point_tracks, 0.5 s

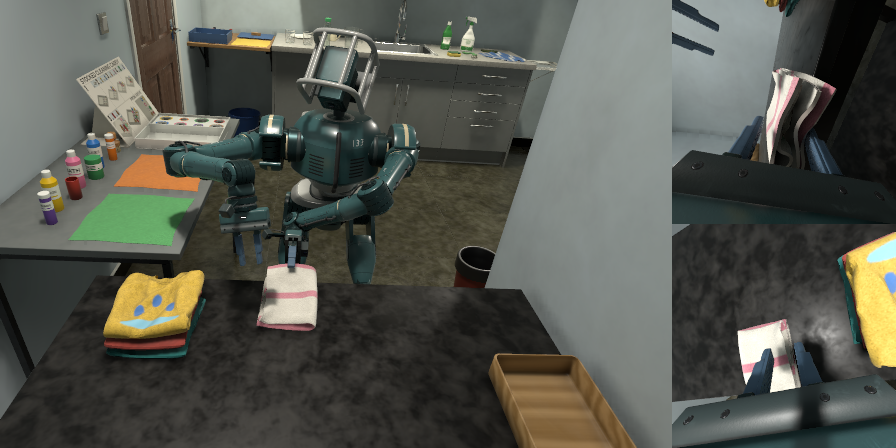R -205 86 1063, 11 98 16, -99 10 3, 30. L -127 137 1252, 1 66 -75, -8 75 66, 56. Base. Camera 1540, 8 -85 -52
0: (243.0, 209.5, 1.043)
1: (260.2, 257.6, 1.062)
2: (239.7, 259.7, 1.063)
10: (292.8, 241.9, 1.342)
11: (290.1, 280.1, 1.277)
12: (290.4, 261.9, 1.227)
base: (0.000, 0.000, 0.000)

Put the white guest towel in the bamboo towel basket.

10: (292.7, 241.4, 1.345)
11: (290.1, 276.9, 1.273)
12: (290.3, 264.1, 1.238)
